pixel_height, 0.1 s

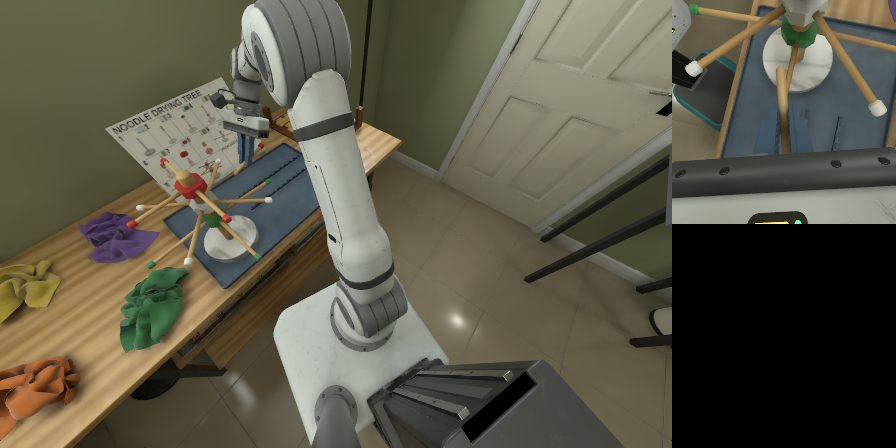R -258 435 504, -21 85 -48, -92 0 39, 9. Base. Camera 673, 0 84 55, 100 0 0

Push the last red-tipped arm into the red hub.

R230161268499527501498 B500500500
